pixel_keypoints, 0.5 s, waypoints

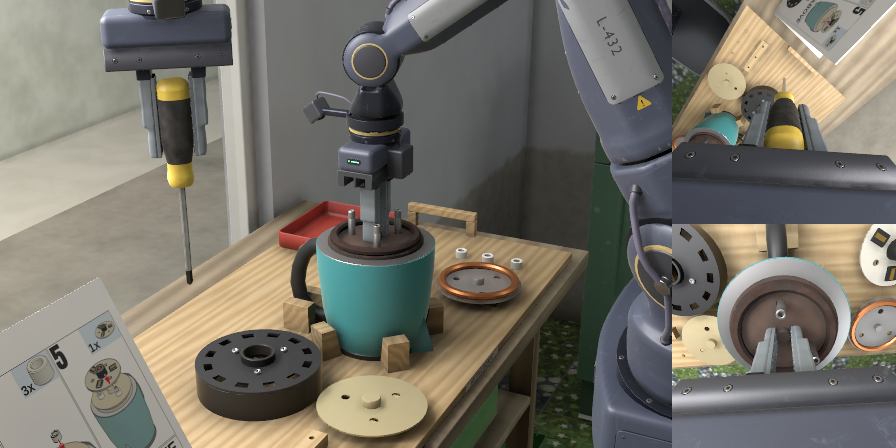R 51 6 1268, 2 93 38, 48 -34 81, 15. L -146 -76 923, 3 93 37, -99 7 -9, 29. Base. Camera 652, -2 -93 -38

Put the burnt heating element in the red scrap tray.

R535302496530446498541434495 L330180500332377501354375498 B500500500
